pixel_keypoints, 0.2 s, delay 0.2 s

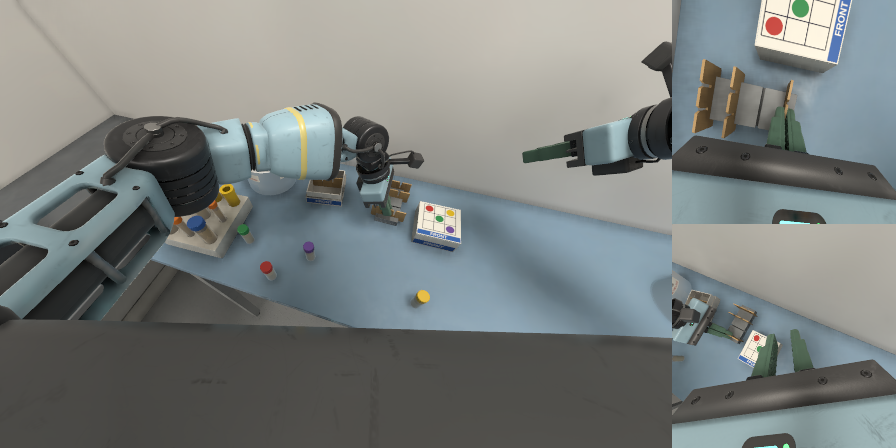R 359 -124 398, -22 -9 97, 94 -28 19, 20. L 130 -36 571, 37 59 72, -30 81 -51, 2. Base. Head 1 57. Camera 498, 0 -55 -84

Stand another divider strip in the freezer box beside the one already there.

R768369577668406548684395555 L539413463551472472551465465 B500500500
